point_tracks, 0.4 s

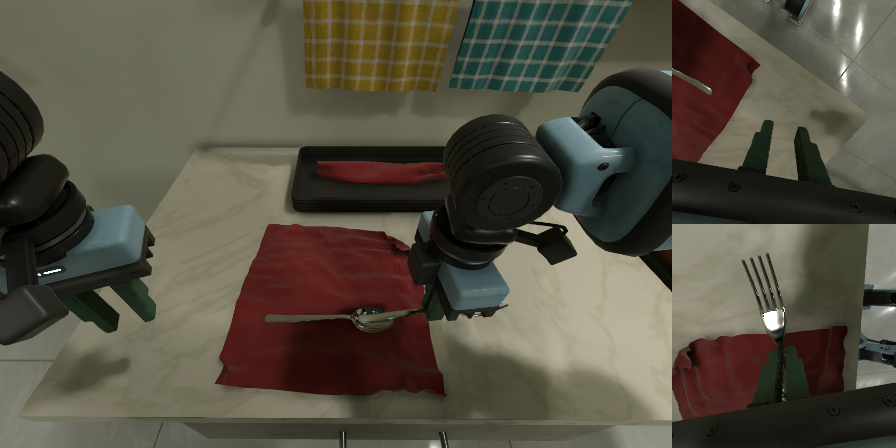R 127 107 374, 1 71 70, 10 70 -71, 6. L -222 95 306, 0 71 71, -94 24 -24, 26. Base. Head 0 45. Camera 1204, 0 -71 -71
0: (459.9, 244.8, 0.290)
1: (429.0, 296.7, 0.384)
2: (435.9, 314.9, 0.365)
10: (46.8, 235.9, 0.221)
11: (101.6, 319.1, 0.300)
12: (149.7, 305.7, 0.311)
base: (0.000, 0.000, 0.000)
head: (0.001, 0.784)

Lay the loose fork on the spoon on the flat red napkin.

0: (384.0, 240.5, 0.295)
1: (372.4, 294.1, 0.387)
2: (374.0, 307.9, 0.373)
10: (46.5, 235.8, 0.221)
11: (101.5, 319.1, 0.300)
12: (149.6, 305.7, 0.311)
